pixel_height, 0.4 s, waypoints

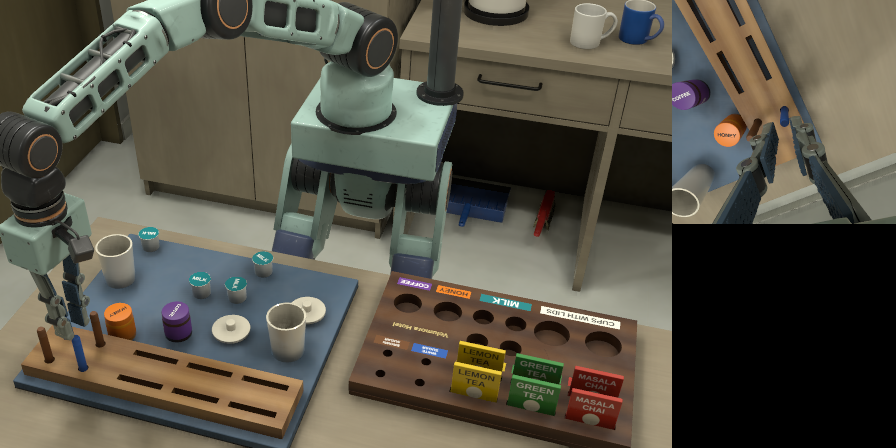R -363 830 857, 1 100 -1, -46 0 -89, 19. Base. Camera 965, 0 61 79, 100 0 0

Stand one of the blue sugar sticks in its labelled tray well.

R071325123500500500507
